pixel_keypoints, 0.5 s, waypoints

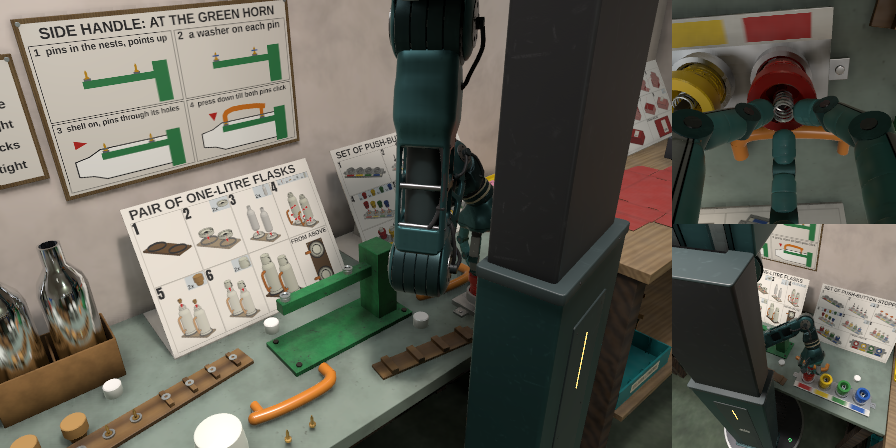R 295 85 1069, 5 90 44, -100 7 -1, 17, tips 0 -18 152, 14 8 153, -14 8 151. Base. Camera 1391, -5 -90 -44

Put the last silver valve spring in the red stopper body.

R645481500650559500630560500t500499500i501501500m499501500 B500500500
